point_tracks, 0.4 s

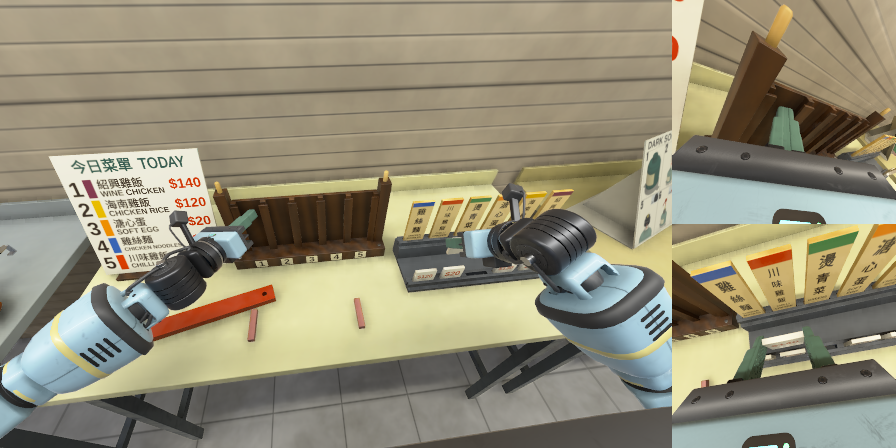R 280 38 561, -7 7 100, 99 -9 8, 51. L -198 -19 594, 36 -57 74, 89 -3 -45, 0. Base. Head -7 44. Camera 1364, 0 -72 -69
0: (502.9, 240.8, 0.441)
1: (447.6, 242.2, 0.558)
2: (478.5, 239.0, 0.564)
10: (212.7, 248.2, 0.506)
11: (252.6, 214.6, 0.590)
12: (246.2, 215.0, 0.599)
base: (0.000, 0.000, 0.000)
head: (-0.113, 0.768)

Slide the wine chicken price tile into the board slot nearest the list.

0: (451.2, 228.5, 0.425)
1: (407.7, 232.6, 0.542)
2: (435.2, 229.8, 0.547)
10: (212.7, 248.1, 0.506)
11: (252.6, 214.5, 0.590)
12: (246.2, 214.9, 0.599)
